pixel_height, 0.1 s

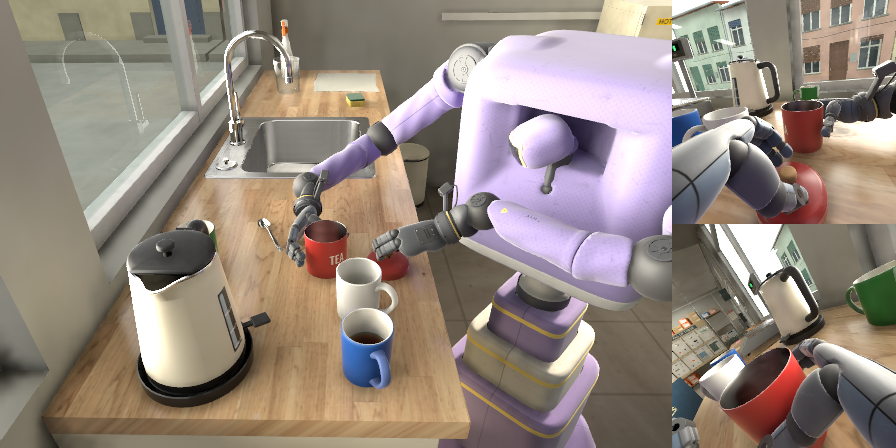R -33 531 761, 62 32 -71, -75 1 -66, 83, tips 17 -22 98, 26 98 103, 7 98 103. L 103 532 752, -46 79 42, 82 19 54, 36, tips 19 -12 106, 26 -64 106, 7 -64 106. Camera 579, -1 53 85, 100 1 0

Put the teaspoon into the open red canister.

R319244051t500503501i500502499m500502498 L388247052500500500501t499498500i500498500m500497500
